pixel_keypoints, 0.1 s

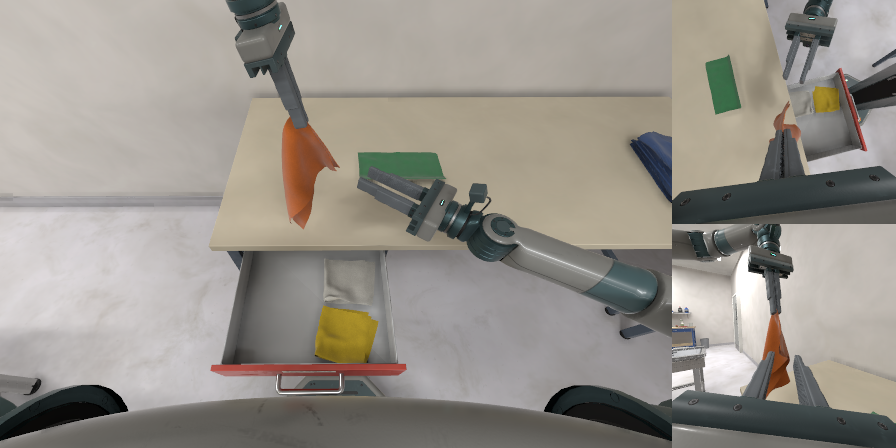R 69 -94 582, -84 -46 29, 53 -60 59, 35. L -69 -201 534, 24 57 78, -11 82 -57, 3. Base. Head 0 55. Camera 1511, 0 -57 -82

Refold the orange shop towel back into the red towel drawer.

R566460518509433517522414516 L437245500462347503464338497 B500500500
